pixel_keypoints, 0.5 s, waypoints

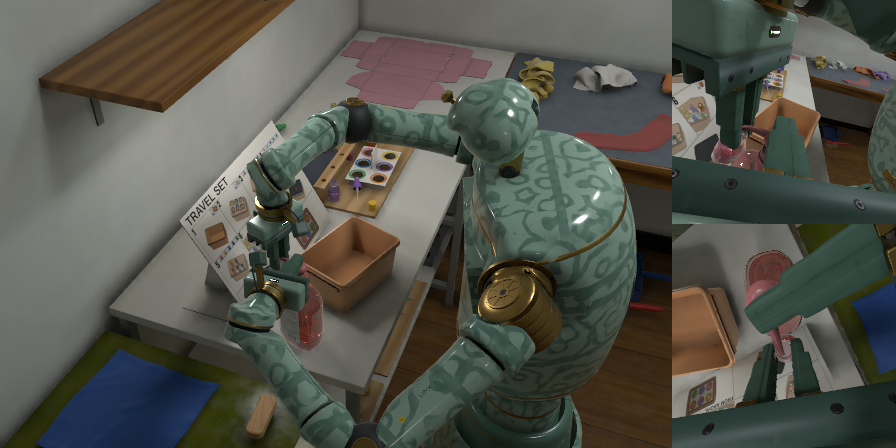R -113 72 1363, 2 78 62, -64 49 -60, 16. L -76 72 1317, 33 -47 82, 94 20 -27, 0. Base. Camera 1898, -2 -78 -63

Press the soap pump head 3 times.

R437481500446548497440556504 L434594491464548493454545493 B500500500
